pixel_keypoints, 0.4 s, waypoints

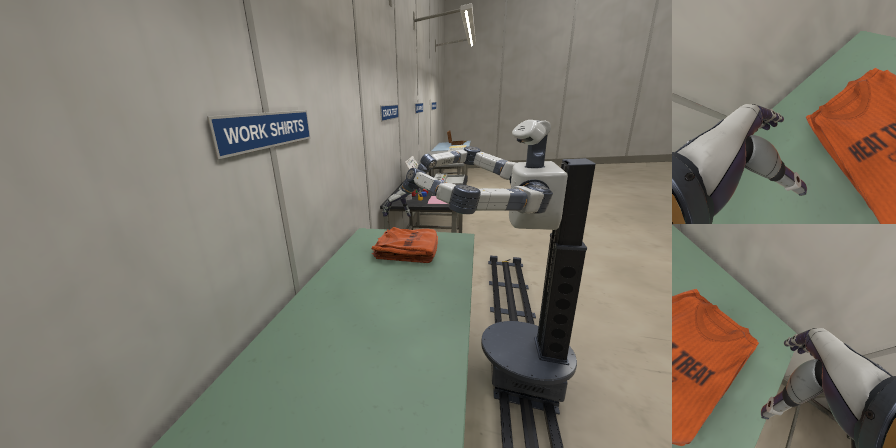R 455 -174 1857, 11 94 33, -94 -1 34, 96, tips 15 -12 123, 21 105 124, 4 106 126, -12 107 122, -28 104 102. L 314 -52 1561, 11 94 33, 87 7 -49, 96, tips 15 12 123, 21 -105 124, 4 -106 125, -13 -107 121, -28 -104 102. Base. Camera 795, -11 -94 -33

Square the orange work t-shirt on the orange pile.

done
